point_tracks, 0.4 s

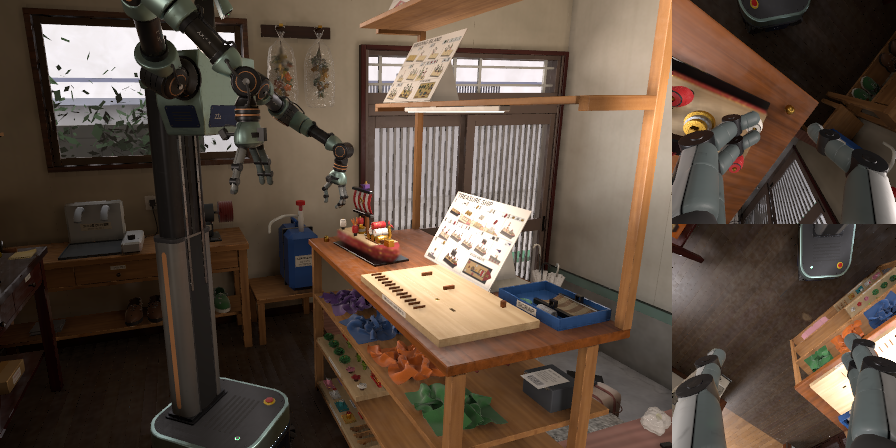R -206 -100 1140, 1 97 24, 36 -22 91, 126, tips 0 -75 146, 12 74 147, -12 74 147. L -15 -96 2067, -20 91 35, -77 -37 52, 52, tips 0 35 145, 12 -34 146, -12 -34 146. Base. Camera 593, -1 -97 -24
0: (247.6, 131.9, 1.112)
1: (233.6, 186.7, 1.074)
2: (265.1, 177.9, 1.206)
3: (0.000, -0.075, 0.146)
4: (0.012, 0.074, 0.147)
5: (-0.012, 0.074, 0.147)
10: (337.1, 175.4, 2.025)
11: (325.4, 198.5, 2.085)
12: (337.9, 204.1, 2.048)
13: (0.000, 0.035, 0.145)
14: (0.012, -0.034, 0.146)
15: (-0.012, -0.034, 0.146)
base: (0.000, 0.000, 0.000)

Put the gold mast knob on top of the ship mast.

0: (247.6, 131.9, 1.112)
1: (233.5, 186.7, 1.074)
2: (265.1, 177.9, 1.206)
10: (329.4, 188.3, 2.092)
11: (318.5, 212.7, 2.131)
12: (334.2, 214.9, 2.128)
13: (0.000, 0.034, 0.145)
14: (0.012, -0.035, 0.146)
